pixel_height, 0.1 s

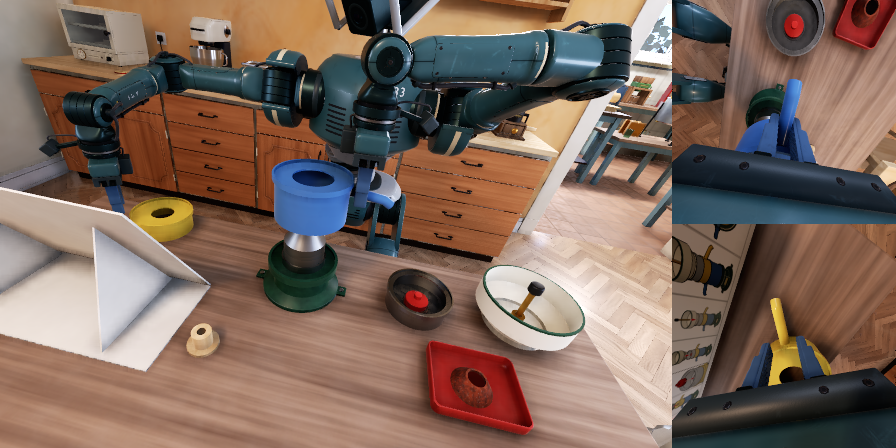R -454 400 602, -1 100 0, -50 -1 86, 34. L 73 236 457, 1 100 -1, -10 -1 -100, 16. Base. Camera 481, 7 54 84, 99 -13 0

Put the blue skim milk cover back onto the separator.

R117203081500500500500 L352213203501509501484 B500500500
